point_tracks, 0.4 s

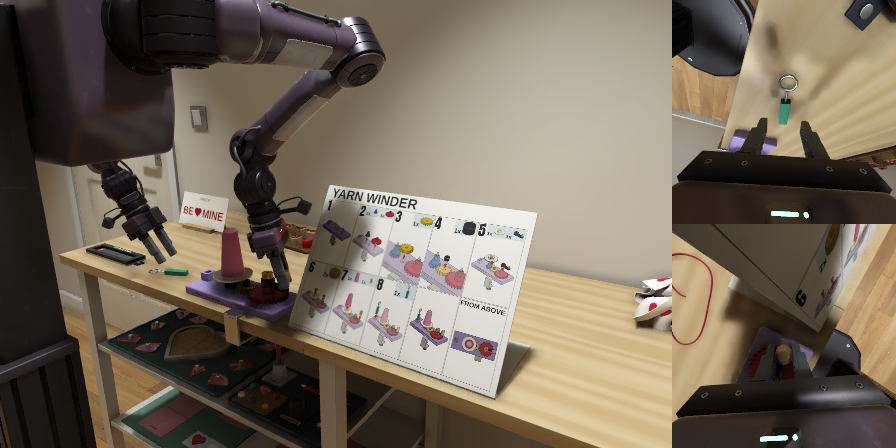R -108 118 1051, 26 93 26, -8 28 -96, 21. L -435 79 1279, 51 85 15, 19 -28 94, 47. Base. Camera 482, -2 -96 -28
0: (267.0, 225.9, 1.021)
1: (285.2, 275.3, 1.071)
2: (281.8, 282.9, 1.032)
10: (138.5, 214.0, 1.261)
11: (171.6, 249.6, 1.310)
12: (158.3, 258.5, 1.248)
base: (0.000, 0.000, 0.000)

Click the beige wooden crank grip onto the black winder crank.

0: (266.9, 221.2, 1.019)
1: (284.6, 272.0, 1.064)
2: (282.0, 277.6, 1.034)
10: (138.5, 213.8, 1.261)
11: (171.6, 249.4, 1.310)
12: (158.3, 258.2, 1.248)
